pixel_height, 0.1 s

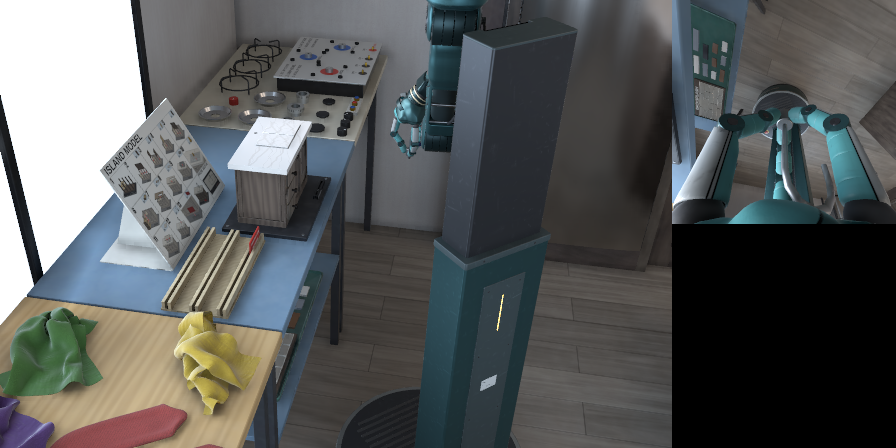R 222 999 1950, -1 100 0, 94 0 -34, 13, tips 0 -13 152, 13 7 151, -13 8 152. Base. Camera 1120, 1 54 84, 100 -1 0

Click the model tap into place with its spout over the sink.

R407147123500500500512t499528482i467483473m534478471 B500500500
